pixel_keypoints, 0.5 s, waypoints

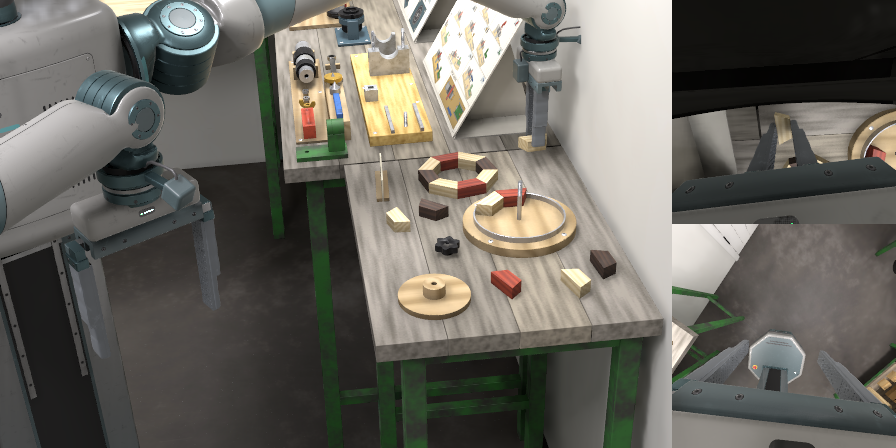R -201 108 1177, 6 86 51, -81 34 -48, 128. L 385 -170 2018, 6 86 51, 16 50 -85, 25. Base. Camera 1760, -6 -86 -51

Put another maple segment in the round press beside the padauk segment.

R305506500378605500262681500 L700298432697392439700386429 B500500499
